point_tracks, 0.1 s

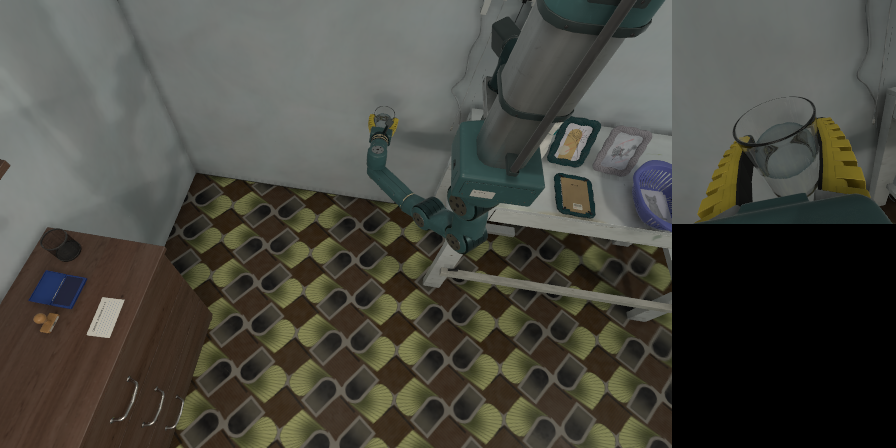R 189 -414 1562, 18 -75 63, 98 18 -7, 72. Base. Camera 1294, 3 -50 -87
0: (379.4, 136.8, 1.486)
1: (371.3, 116.3, 1.565)
2: (394.5, 120.1, 1.559)
base: (0.000, 0.000, 0.000)

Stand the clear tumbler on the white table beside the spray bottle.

0: (379.2, 136.5, 1.485)
1: (372.4, 116.1, 1.564)
2: (393.1, 119.6, 1.558)
base: (0.000, -0.028, -0.101)
